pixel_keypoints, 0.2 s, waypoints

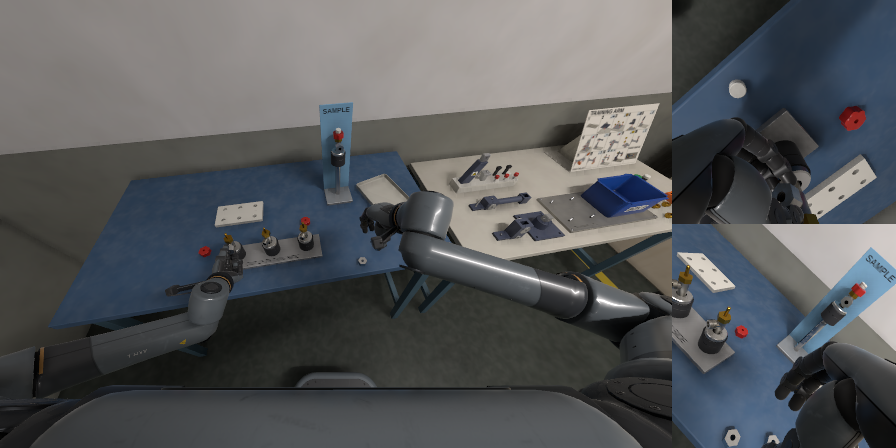R 99 33 589, -1 62 79, -37 -73 57, 43, tips 17 17 123, 26 77 124, 6 76 124, -13 40 67. L -337 88 699, -18 -78 60, 0 -61 -79, 18, tips 17 -30 123, 25 -63 124, 6 -66 124, -14 -42 56. Base. Head 0 52. Camera 696, 0 -62 -79

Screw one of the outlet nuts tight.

R544471500543533497530502504t500499500i500500500r500500500 L387595498393539514390544486t501487496i499507498m500507497r500500500 B500500500 E498500
